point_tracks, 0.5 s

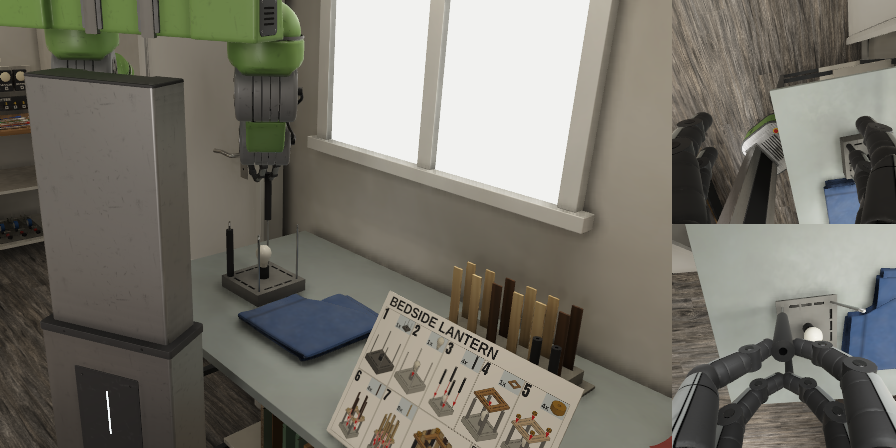R -207 -136 1862, -3 94 34, 62 29 -73, 12, tips 19 -14 145, 18 14 145, -18 4 146, -18 -6 146. L -591 -169 1829, -3 94 34, 87 -14 47, 126, tips 18 74 147, 18 -74 147, -18 -74 147, -18 74 147. Base. Camera 826, 4 -94 -34
0: (261.3, 133.1, 1.821)
1: (258.6, 173.7, 1.874)
2: (264.6, 176.3, 1.850)
3: (0.019, -0.014, 0.145)
4: (0.018, 0.014, 0.145)
5: (-0.018, 0.004, 0.146)
6: (-0.018, -0.006, 0.146)
10: (118.7, 119.2, 1.789)
11: (148.6, 159.7, 1.863)
12: (94.7, 164.8, 1.795)
13: (0.018, 0.074, 0.147)
14: (0.018, -0.074, 0.147)
15: (-0.018, -0.074, 0.147)
16: (-0.018, 0.074, 0.147)
base: (0.000, 0.000, 0.000)

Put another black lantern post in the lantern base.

0: (261.5, 154.8, 1.843)
1: (259.6, 194.8, 1.891)
2: (263.4, 196.6, 1.877)
3: (0.019, 0.008, 0.134)
4: (0.018, -0.018, 0.127)
5: (-0.018, -0.031, 0.122)
6: (-0.018, 0.029, 0.122)
10: (118.9, 119.2, 1.789)
11: (148.7, 159.7, 1.863)
12: (94.8, 164.7, 1.795)
